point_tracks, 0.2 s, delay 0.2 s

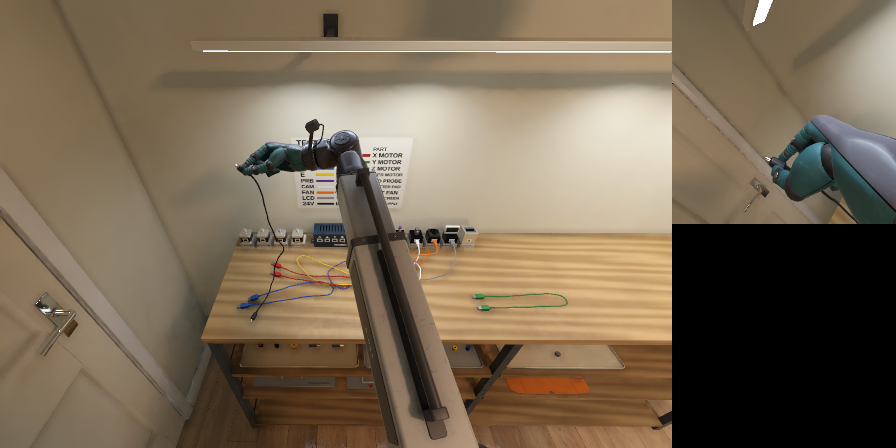R -203 -123 684, -80 55 -24, -56 -53 64, 0, tips 17 41 120, 16 63 122, 7 33 70, -8 29 64, -17 31 57. Base. Camera 1704, 0 -77 -64
0: (290.0, 143.7, 0.713)
1: (247.9, 171.0, 0.678)
2: (244.7, 167.4, 0.691)
3: (0.017, 0.041, 0.120)
4: (0.016, 0.063, 0.122)
5: (0.007, 0.033, 0.070)
6: (-0.008, 0.029, 0.064)
7: (-0.017, 0.031, 0.057)
base: (0.000, 0.000, 0.000)

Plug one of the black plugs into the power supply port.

0: (291.6, 101.4, 0.657)
1: (241.7, 124.3, 0.630)
2: (239.8, 121.0, 0.643)
3: (0.018, 0.053, 0.115)
4: (0.018, 0.048, 0.118)
5: (0.007, 0.033, 0.071)
7: (-0.017, 0.031, 0.058)
